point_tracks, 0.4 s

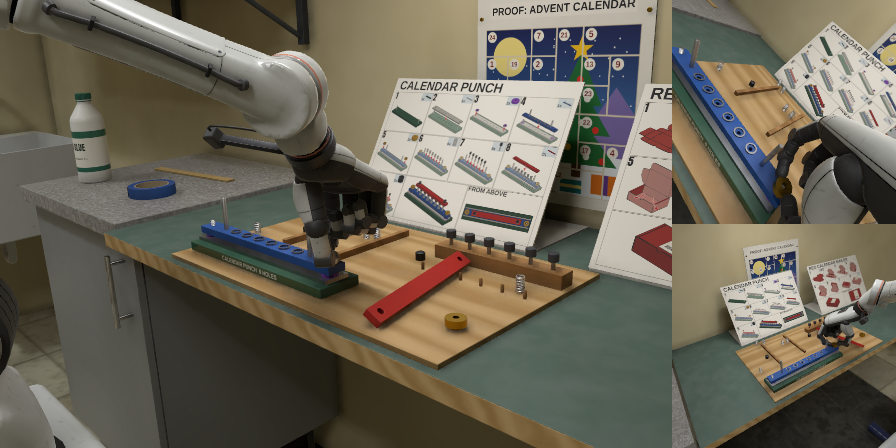R -4 54 952, 7 95 31, 42 -31 85, 4, tips 13 47 154, 35 83 157, 9 63 98, -14 59 87, -31 58 79. Base. Camera 1229, -5 -96 -28
0: (325.7, 179.8, 0.915)
1: (328.3, 263.9, 0.942)
2: (335.5, 257.8, 0.962)
3: (0.013, 0.047, 0.154)
4: (0.035, 0.083, 0.157)
5: (0.009, 0.063, 0.098)
6: (-0.014, 0.059, 0.087)
7: (-0.031, 0.058, 0.079)
base: (0.000, 0.000, 0.000)

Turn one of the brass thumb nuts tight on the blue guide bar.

0: (325.6, 180.1, 0.915)
1: (328.8, 263.6, 0.943)
2: (334.7, 258.6, 0.960)
3: (0.026, 0.051, 0.152)
4: (0.027, 0.079, 0.154)
6: (-0.014, 0.058, 0.088)
7: (-0.030, 0.058, 0.079)
